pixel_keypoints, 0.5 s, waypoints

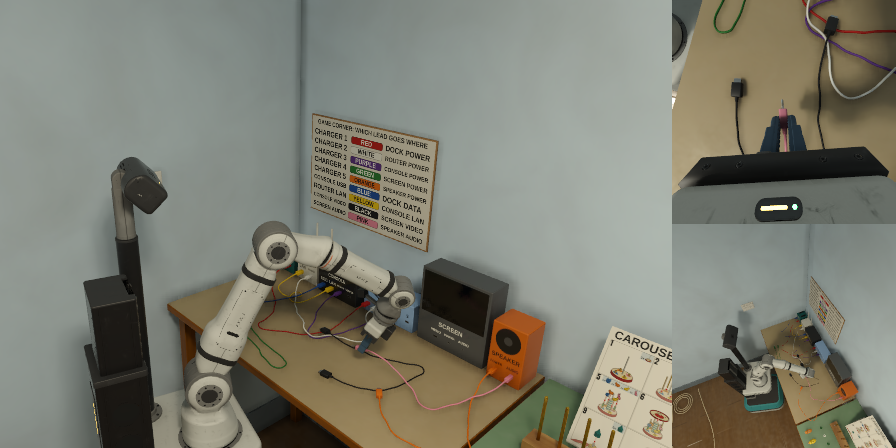R 79 349 1617, -41 76 51, 46 -31 83, 11. Base. Camera 970, 3 -93 -36

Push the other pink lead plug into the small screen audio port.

R563618475546657494553654484 B500500500
